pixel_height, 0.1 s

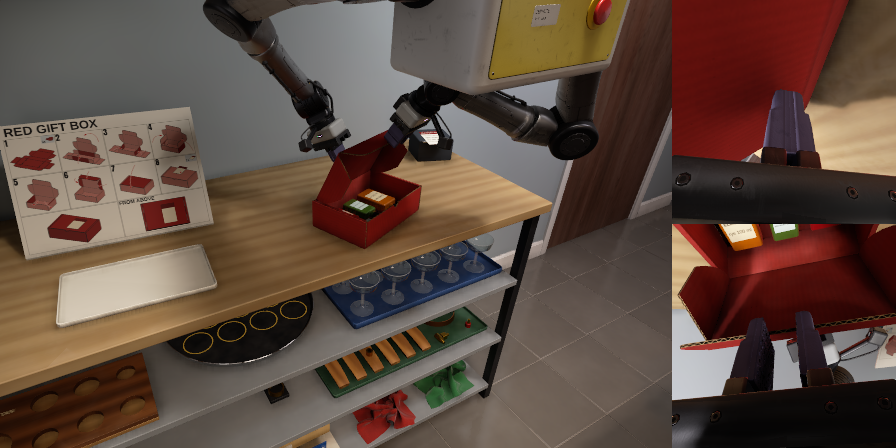R 147 383 1030, -43 83 35, -63 0 -78, 22. L 22 480 1111, 46 88 -12, -66 43 61, 0. Base. Camera 622, 1 52 86, 100 -2 0

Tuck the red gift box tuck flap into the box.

R395141227503500503501 L348149182497496504501 B500500500
